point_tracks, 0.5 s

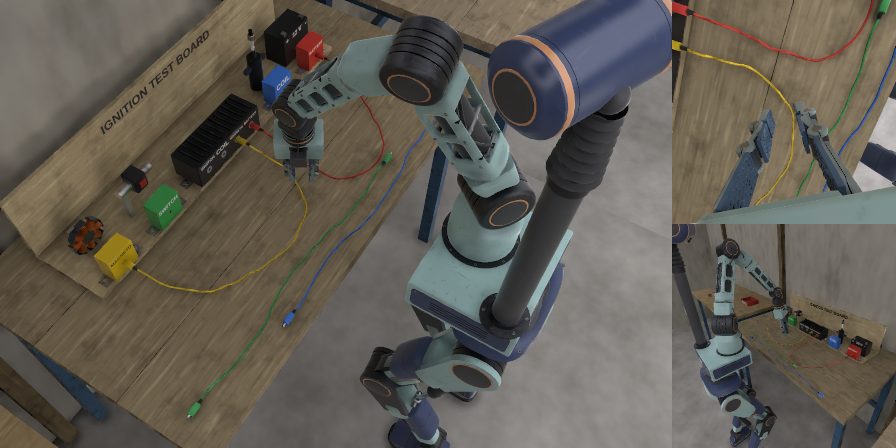R -74 -110 1450, -1 37 93, 100 0 1, 30. Base. Camera 2078, 0 -56 -83
0: (298.6, 145.9, 1.339)
1: (289.3, 172.2, 1.450)
2: (312.3, 172.2, 1.451)
base: (0.000, 0.000, 0.000)

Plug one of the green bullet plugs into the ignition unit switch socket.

0: (349.5, 122.2, 1.382)
1: (341.1, 147.4, 1.497)
2: (362.5, 152.8, 1.488)
